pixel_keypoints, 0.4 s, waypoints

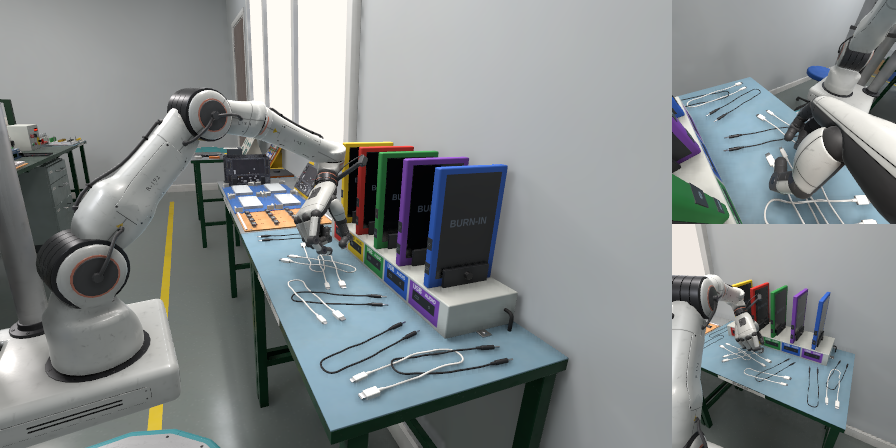R 2 73 975, 34 94 1, -62 23 -75, 20, tips 24 38 155, 24 96 156, 9 62 106, -15 57 94, -31 56 85. Base. Camera 452, 2 -95 -30

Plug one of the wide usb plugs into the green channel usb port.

R484505517503566513495571520t500500500i500499500m500500500r500500500l500500500 B500500500
